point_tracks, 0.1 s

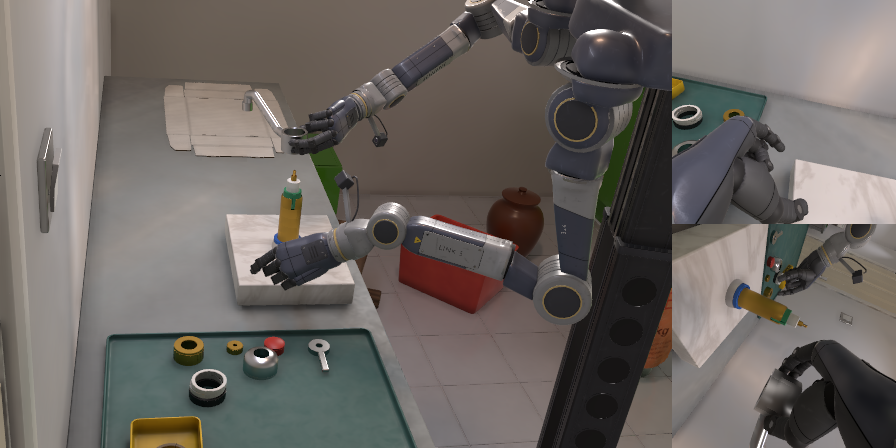R -81 -175 1756, -97 22 7, 6 51 -86, 47, tips 15 16 124, 23 79 125, 6 77 126, -10 43 56, -22 42 50. L -110 73 1521, -49 30 82, 81 -20 56, 43, tips 16 -7 125, 15 -86 125, 6 -44 74, -10 -40 66, -21 -39 59. Base. Camera 884, 11 -88 -46
0: (352.3, 125.1, 1.748)
1: (295.5, 131.5, 1.785)
2: (296.0, 145.2, 1.727)
3: (0.015, 0.016, 0.124)
4: (0.023, 0.079, 0.125)
5: (0.006, 0.077, 0.126)
6: (-0.010, 0.043, 0.056)
7: (-0.022, 0.042, 0.050)
10: (304.5, 245.2, 1.423)
11: (288.3, 260.0, 1.539)
12: (258.7, 267.8, 1.504)
13: (0.016, -0.007, 0.125)
14: (0.015, -0.086, 0.125)
15: (0.006, -0.044, 0.074)
16: (-0.010, -0.040, 0.066)
17: (-0.021, -0.039, 0.059)
base: (0.000, 0.000, 0.000)

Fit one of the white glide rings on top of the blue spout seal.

0: (352.5, 125.1, 1.748)
1: (295.6, 132.7, 1.778)
2: (296.0, 143.4, 1.733)
3: (0.019, 0.065, 0.103)
4: (0.021, 0.051, 0.118)
5: (0.006, 0.053, 0.117)
7: (-0.021, 0.041, 0.051)
10: (295.0, 264.7, 1.372)
11: (274.5, 278.9, 1.485)
12: (245.3, 288.9, 1.446)
17: (-0.021, -0.039, 0.060)
